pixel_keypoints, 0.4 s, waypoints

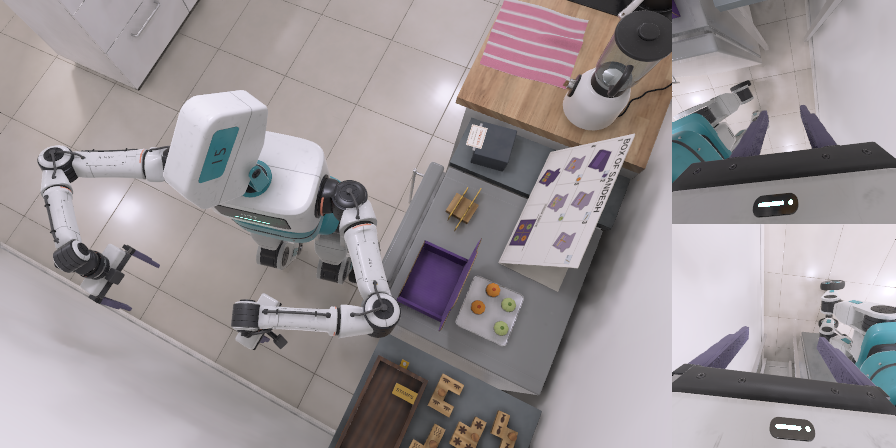R -553 173 1383, 27 37 89, 49 -85 21, 128. L -175 279 1329, 9 29 95, -49 84 -21, 59. Base. Camera 2388, -9 -29 -95

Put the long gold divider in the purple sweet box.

R276572500290625500320557500 L425646500427672500442632500 B502501544
